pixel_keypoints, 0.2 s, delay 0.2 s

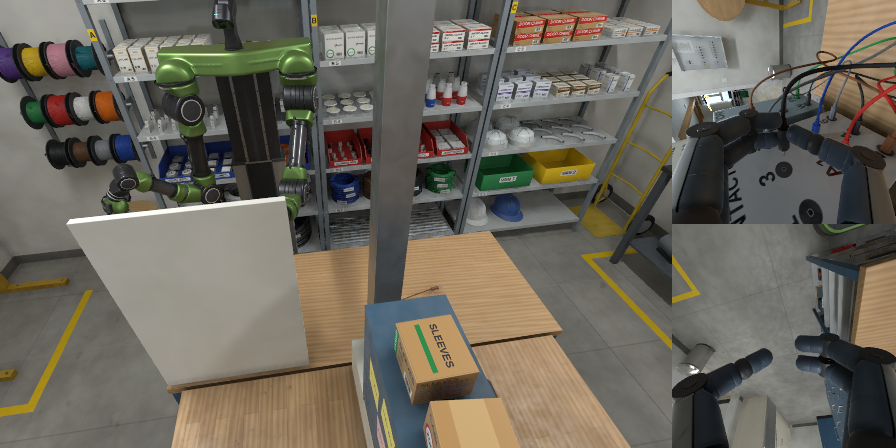R -825 32 1429, 2 90 44, 100 0 -5, 22, tips 0 -20 129, 12 19 130, -12 19 131. L -346 192 1133, -82 55 16, 54 66 52, 5, tips 0 11 127, 12 -10 130, -12 -11 131. Base. Camera 1113, -3 -78 -63

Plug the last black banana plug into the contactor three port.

R280468500282511500295511500t500500501i500500500m500501500 L418570483388603482385598486t500491495i500508496m500509495 B500500500
